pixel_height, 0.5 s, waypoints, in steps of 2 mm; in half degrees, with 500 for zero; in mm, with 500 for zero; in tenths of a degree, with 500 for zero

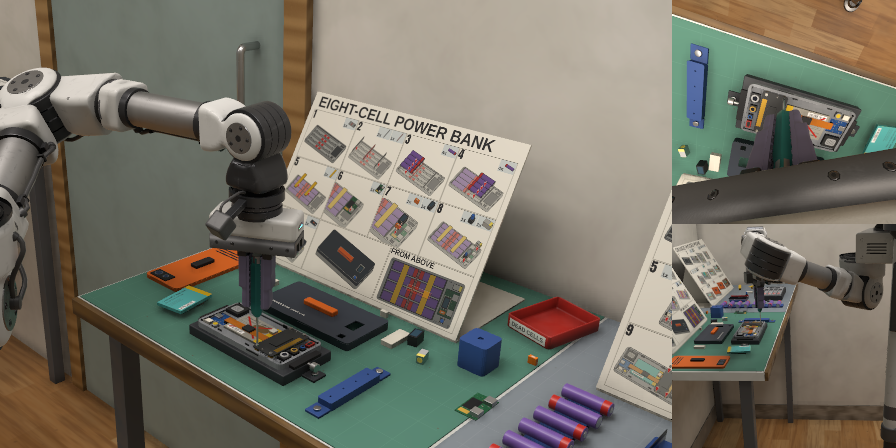R -86 514 993, 0 100 0, -98 0 21, 14. Base. Camera 1466, 1 38 92, 100 -3 0

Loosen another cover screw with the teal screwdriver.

R256292479500544500486 B500500500
